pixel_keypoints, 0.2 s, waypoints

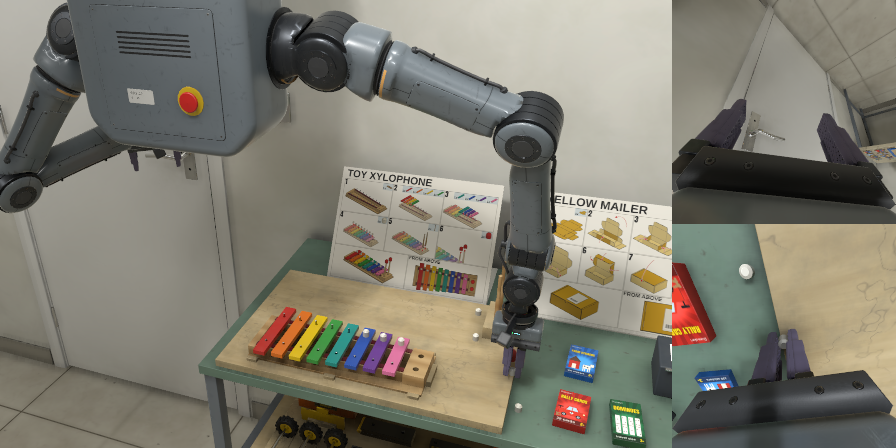R 367 300 1384, 2 89 46, -93 -14 33, 13. L -459 -159 1713, -9 57 82, -97 13 -20, 94. Base. Camera 944, -3 -89 -46

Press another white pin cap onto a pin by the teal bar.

R678627493677700495667697492 L315359500 B500500500
